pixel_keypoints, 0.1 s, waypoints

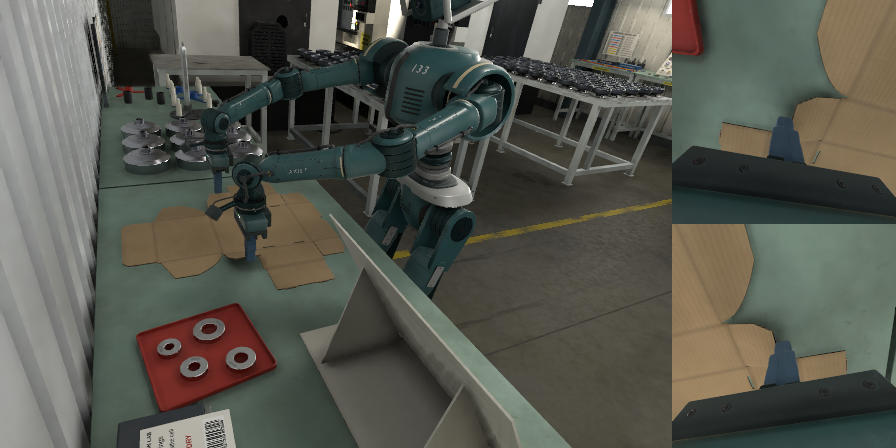R -354 -105 1271, -10 86 50, -41 -49 77, 0. L -200 73 984, -9 87 48, -42 -47 78, 0. Base. Camera 1454, 9 -87 -49

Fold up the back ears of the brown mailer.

R383382473385444473384440473 L411455510410520510412526511 B500499500
